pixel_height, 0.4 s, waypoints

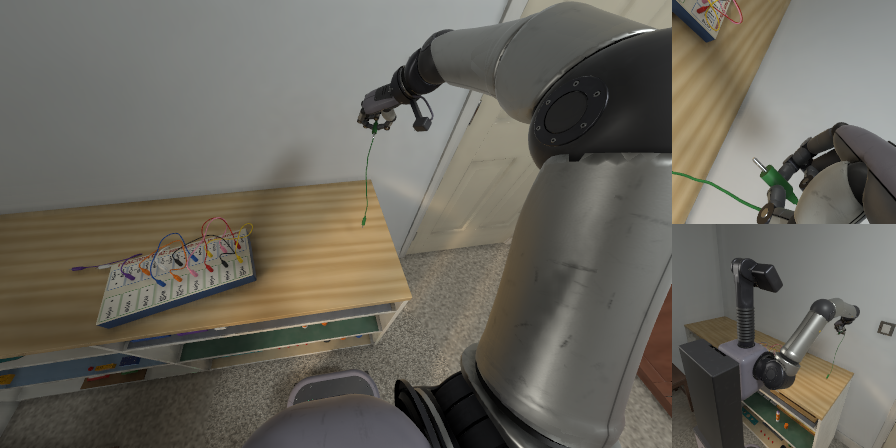R 93 285 513, 12 91 40, -96 0 28, 1, tips 15 29 89, 16 47 91, 6 38 53, -8 36 47. Base. Head -8 52. Camera 672, 0 79 61, 100 0 0

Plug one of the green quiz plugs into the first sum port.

R373126391501501501499t502515492i503485490m500500500r500500500 B500500500
